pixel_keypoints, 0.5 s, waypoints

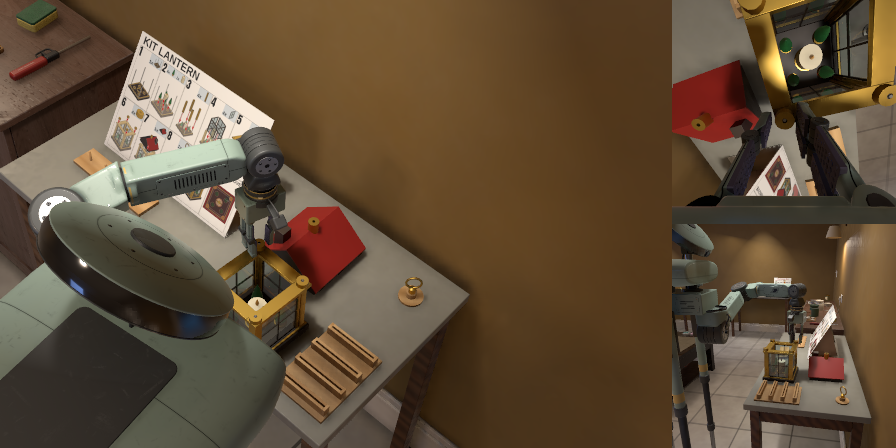R -153 32 1717, -8 65 76, -85 36 -40, 31. Base. Camera 1504, 8 -65 -75

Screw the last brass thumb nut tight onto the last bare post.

R424462500422507504424537496 B500500500
